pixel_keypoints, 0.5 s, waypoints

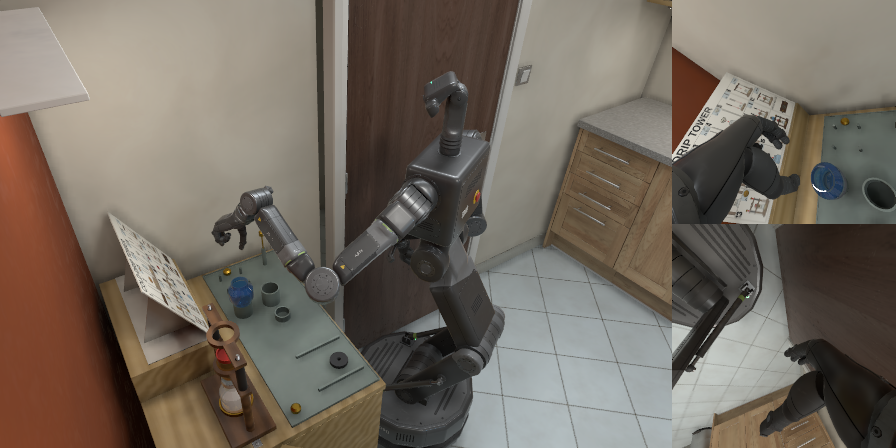R 357 155 2046, 90 39 18, -32 34 88, 96, tips 15 -12 123, 21 106 124, 4 106 125, -13 107 122, -28 104 102. L -324 60 1553, -5 81 58, 93 25 -27, 48, tips 15 -15 124, 23 -79 126, 6 -78 125, -10 -40 66, -21 -39 60. Base. Camera 2055, 0 -80 -59

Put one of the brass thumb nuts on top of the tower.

R560538500 L395482530407531529393524531t500500500i500499500m500500500r500500500l500500500
